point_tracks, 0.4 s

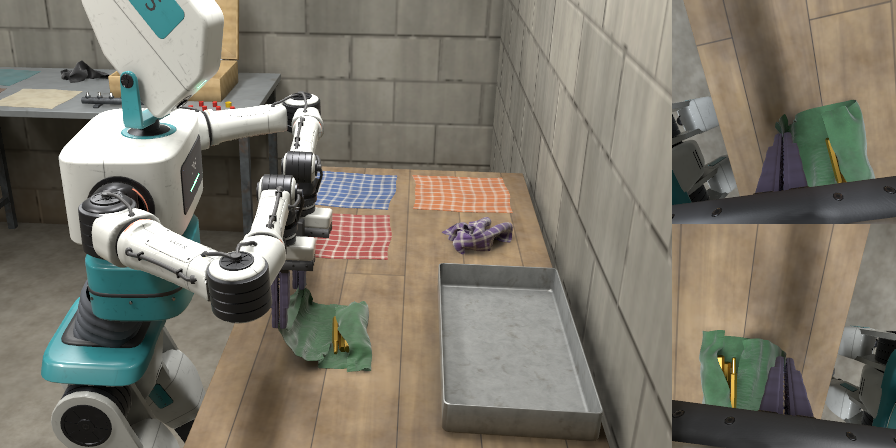R -105 180 1506, -1 91 42, -100 -4 6, 3. L -77 123 1694, -2 91 41, 99 8 -13, 2. Base. Camera 876, 0 -91 -41
0: (277.9, 262.1, 1.456)
1: (285.0, 319.3, 1.505)
2: (272.7, 318.6, 1.507)
10: (298.5, 229.4, 1.644)
11: (303.4, 281.5, 1.692)
12: (293.2, 280.6, 1.695)
base: (0.000, 0.000, 0.000)

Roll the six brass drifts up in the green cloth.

0: (295.4, 249.7, 1.444)
1: (299.9, 308.0, 1.493)
2: (285.9, 306.9, 1.494)
10: (310.6, 220.4, 1.634)
11: (312.9, 273.0, 1.683)
12: (303.4, 272.0, 1.684)
